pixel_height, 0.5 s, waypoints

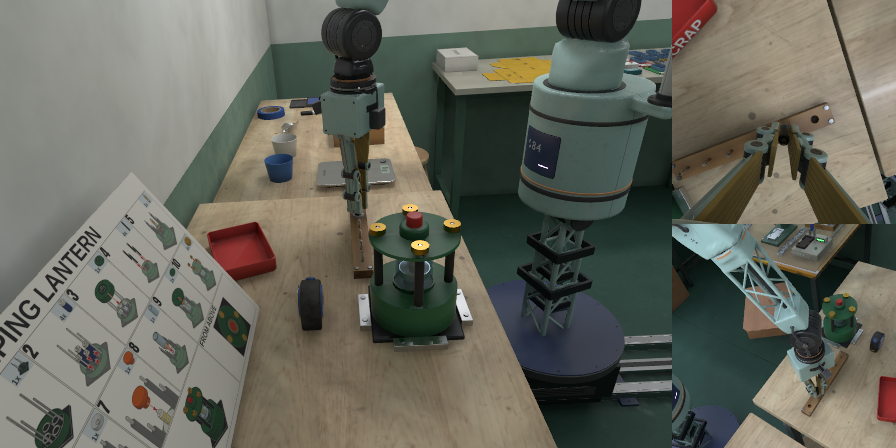R 18 471 927, 0 100 0, 49 0 87, 14. Base. Camera 525, -3 49 87, 100 6 0

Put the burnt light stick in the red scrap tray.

R350158153500499500494
